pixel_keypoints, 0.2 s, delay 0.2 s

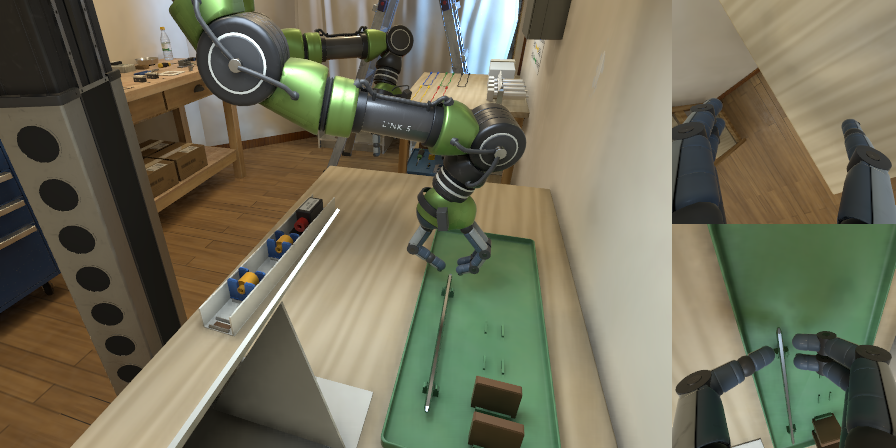R 195 78 681, 20 88 43, 92 -2 -39, 17, tips 0 -18 130, 12 17 130, -12 16 130. L 165 -226 1078, 32 85 42, -80 48 -36, 126, tips 0 75 145, 12 -74 147, -12 -74 147. Base. Camera 454, -2 -86 -50

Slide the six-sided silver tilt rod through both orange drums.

R606494521603585517621587521t500500500i500500500m500500500 B500500500
